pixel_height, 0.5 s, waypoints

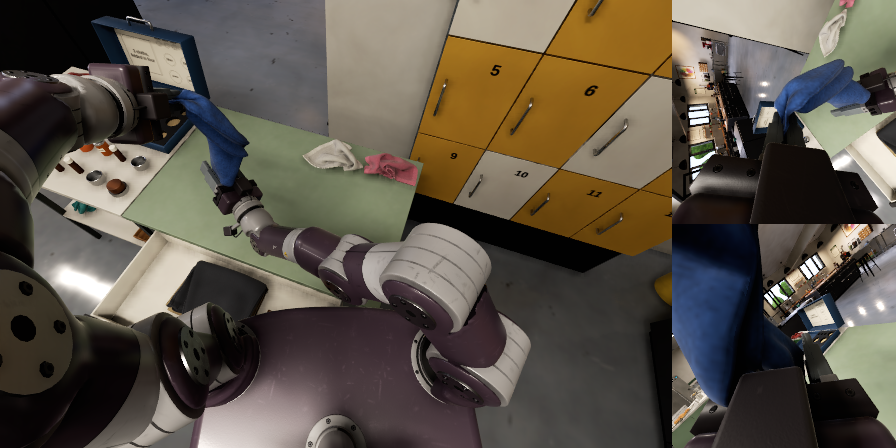R -285 560 481, -60 -18 78, 63 49 60, 50. L -269 324 418, 7 56 82, -4 83 -56, 8. Base. Head 0 60. Camera 1066, 0 87 50, 100 0 0

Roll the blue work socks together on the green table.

R216166506500500500451 L169099742500500500497 B500500500
